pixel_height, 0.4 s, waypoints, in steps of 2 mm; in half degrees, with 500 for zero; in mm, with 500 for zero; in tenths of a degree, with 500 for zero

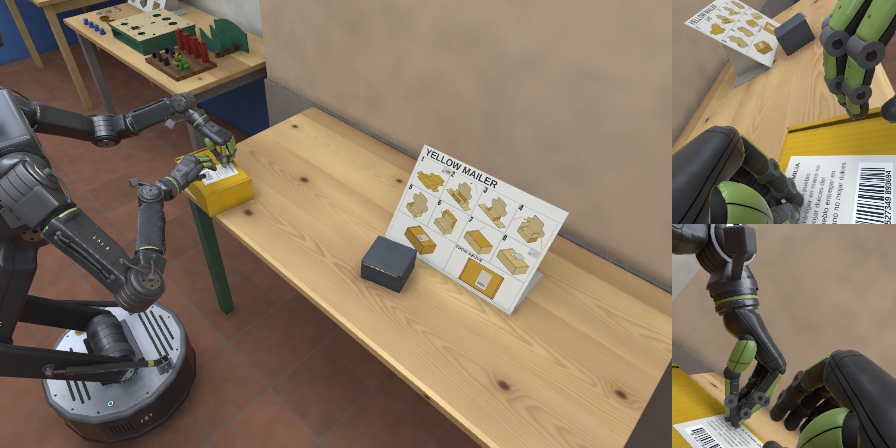R -410 868 1153, 37 66 65, 34 -75 57, 16, tips 15 31 124, 21 62 125, 4 63 126, -12 63 122, -28 65 109. L -373 909 1252, 13 98 -16, -90 19 39, 0, tips 15 -44 123, 22 -51 126, 4 -48 124, -13 -51 121, -27 -53 109. Base. Camera 1808, 0 69 72, 100 0 0

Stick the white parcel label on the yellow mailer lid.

R213174463489472513501t500500500i500500500 L223162448500500500500t502487495i498510496m500502499r500499500l500500500 B500500500
